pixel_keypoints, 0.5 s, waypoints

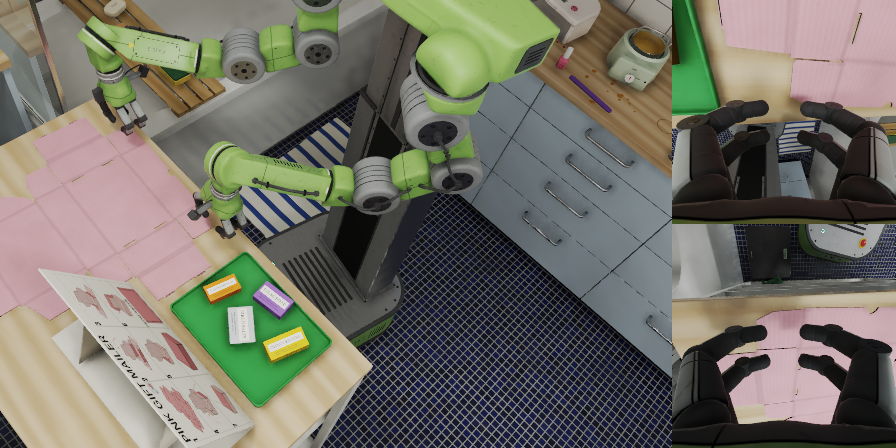R -520 -248 1555, -5 60 80, 71 58 -39, 31, tips 18 -24 131, 18 24 130, -18 24 130, -18 -24 130. L -272 -11 1454, -25 42 87, -67 -73 16, 31, tips 18 23 131, 18 -23 130, -18 -23 130, -18 23 130. Base. Camera 2157, 15 -52 -84

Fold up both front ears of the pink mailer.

R279292500283339501297359499t500501500i500500500m500500500r500500500 L387455500374478500390505500t500500500i500500500m500500500r500500500 B547503471
